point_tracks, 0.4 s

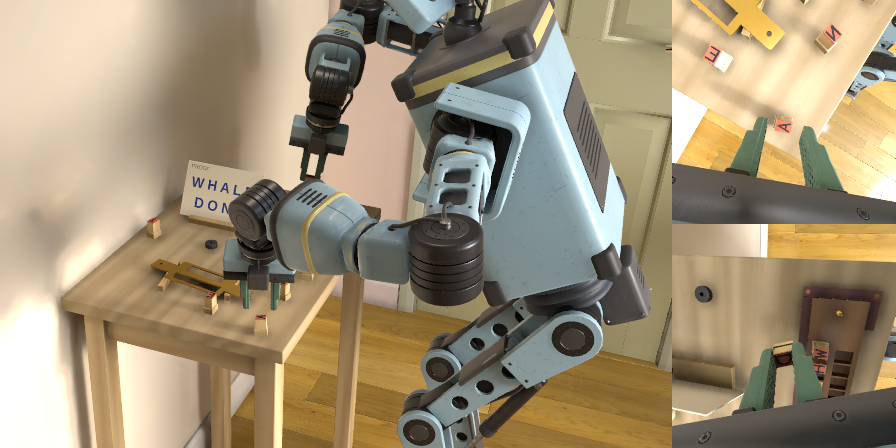R -52 -100 1840, -19 80 57, 98 19 6, 18. L -123 125 1464, -5 70 71, 100 5 2, 34. Base. Camera 863, 5 -88 -46
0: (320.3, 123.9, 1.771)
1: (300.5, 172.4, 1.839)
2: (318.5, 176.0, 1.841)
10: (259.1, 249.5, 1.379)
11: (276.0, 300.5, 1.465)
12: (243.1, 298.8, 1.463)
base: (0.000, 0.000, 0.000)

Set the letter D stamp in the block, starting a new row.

0: (337.9, 139.5, 1.737)
1: (330.1, 188.6, 1.814)
2: (345.1, 191.5, 1.806)
10: (259.1, 249.6, 1.380)
11: (275.9, 300.8, 1.465)
12: (243.0, 299.2, 1.463)
